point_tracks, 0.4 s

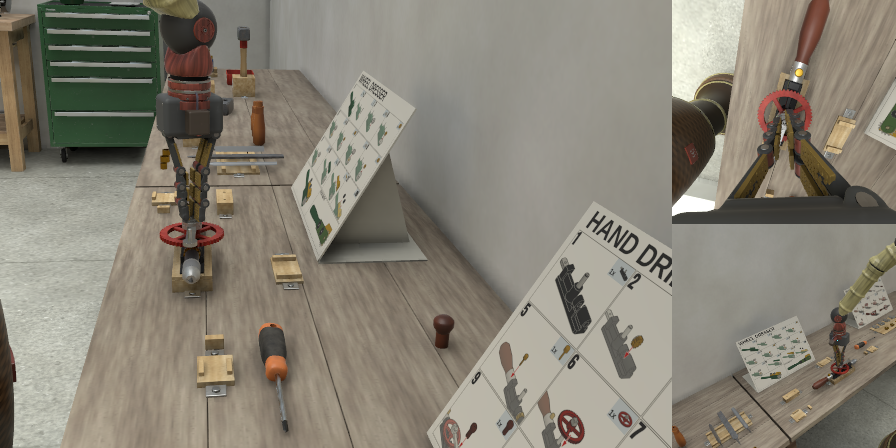R -231 -26 1141, -6 94 34, 88 -12 47, 7. Base. Camera 1255, 4 -94 -34
0: (189.0, 132.2, 1.101)
1: (181.6, 207.3, 1.135)
2: (198.1, 205.5, 1.148)
base: (0.000, 0.000, 0.000)

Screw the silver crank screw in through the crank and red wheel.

0: (189.0, 132.7, 1.100)
1: (180.3, 209.0, 1.128)
2: (199.4, 204.7, 1.153)
